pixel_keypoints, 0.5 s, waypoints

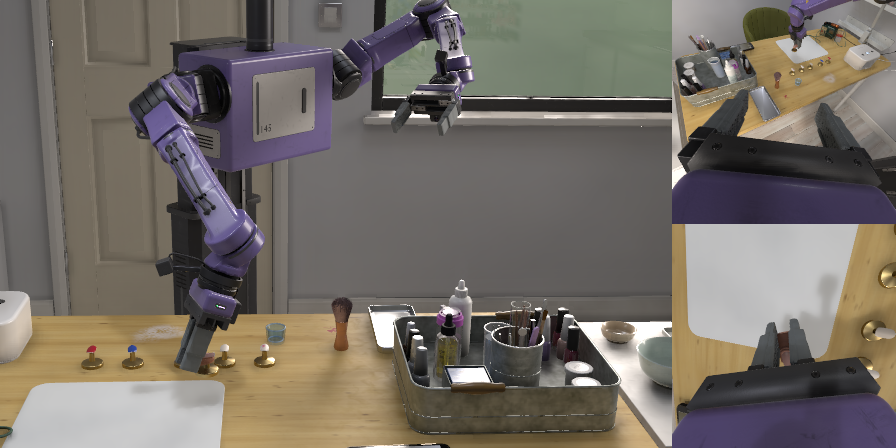R -234 216 1486, -36 93 7, -39 -22 89, 18. L 171 -203 1938, -44 64 -63, -86 -10 50, 94. Camera 1483, 2 -95 -30

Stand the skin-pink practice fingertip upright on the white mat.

R362623504333724520335716510 L602305500
